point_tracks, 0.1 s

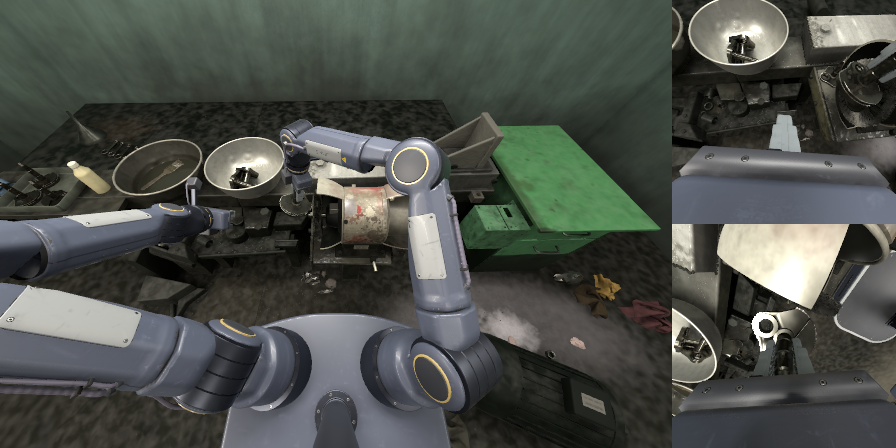R -128 -99 744, -16 53 84, 47 78 -41, 24. L -324 -30 686, 12 -13 98, 98 14 -10, 0. Base. Head 0 56. Camera 849, 0 -56 -83
0: (296.8, 166.7, 0.643)
1: (293.8, 188.5, 0.753)
2: (299.0, 198.1, 0.735)
10: (201.5, 217.5, 0.568)
11: (232.4, 213.7, 0.685)
12: (226.3, 212.7, 0.687)
base: (0.000, 0.000, 0.000)
head: (0.001, 0.977)

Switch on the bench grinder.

0: (296.9, 165.7, 0.641)
1: (295.0, 190.4, 0.745)
2: (297.5, 194.8, 0.737)
10: (201.5, 217.5, 0.568)
11: (232.3, 213.7, 0.685)
12: (226.2, 212.8, 0.687)
